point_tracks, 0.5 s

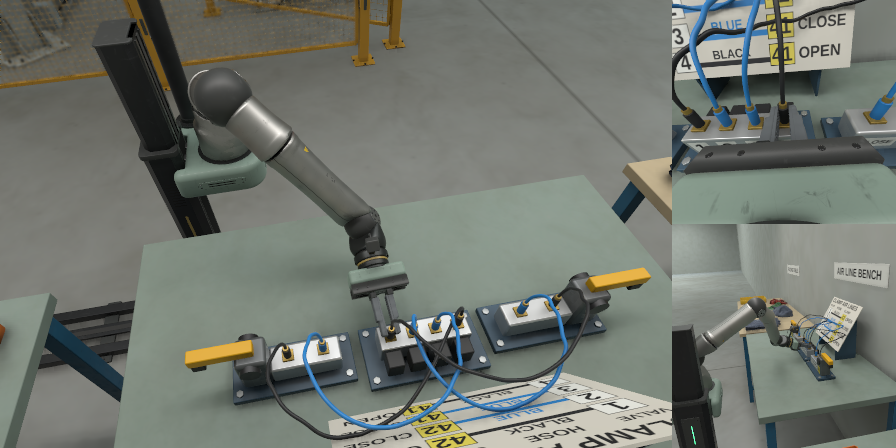R 102 199 787, 21 90 -37, -98 18 -11, 13. Base. Camera 821, -3 -64 -76
0: (373.2, 268.2, 0.832)
1: (397.3, 326.1, 0.789)
2: (380.4, 329.8, 0.785)
base: (0.000, 0.000, 0.000)

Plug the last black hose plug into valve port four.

0: (373.3, 267.2, 0.832)
1: (401.9, 324.0, 0.791)
2: (375.8, 329.8, 0.786)
